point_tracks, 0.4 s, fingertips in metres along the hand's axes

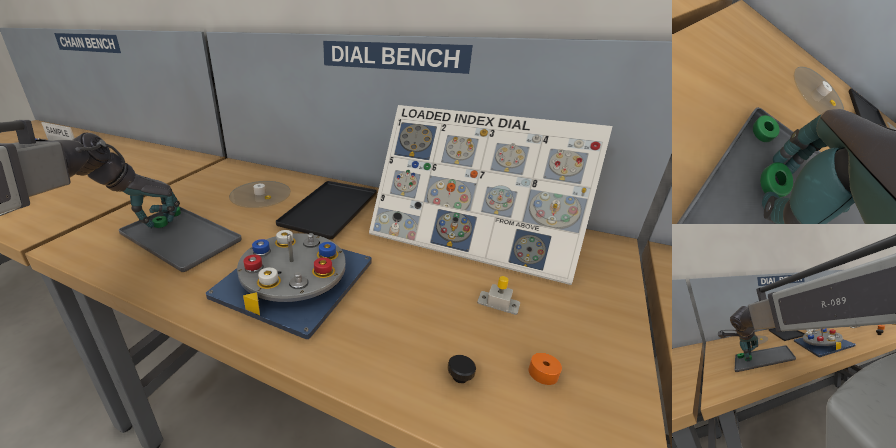R -430 -12 988, 2 87 50, 68 -38 63, 29, tips 15 26 122, 24 70 123, 6 70 123, -9 30 75, -18 32 67. Base. Camera 494, -3 -87 -50
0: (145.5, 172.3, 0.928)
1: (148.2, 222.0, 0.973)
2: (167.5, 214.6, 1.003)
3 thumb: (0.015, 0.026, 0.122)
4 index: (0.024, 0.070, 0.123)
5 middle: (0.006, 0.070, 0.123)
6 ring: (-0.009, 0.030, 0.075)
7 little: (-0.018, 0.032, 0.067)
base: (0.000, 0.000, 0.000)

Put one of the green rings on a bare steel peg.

0: (142.0, 160.0, 0.914)
1: (148.0, 210.0, 0.963)
2: (161.6, 205.0, 0.984)
3 thumb: (0.015, 0.032, 0.121)
4 index: (0.024, 0.068, 0.122)
5 middle: (0.006, 0.065, 0.122)
6 ring: (-0.009, 0.029, 0.069)
7 little: (-0.017, 0.032, 0.063)
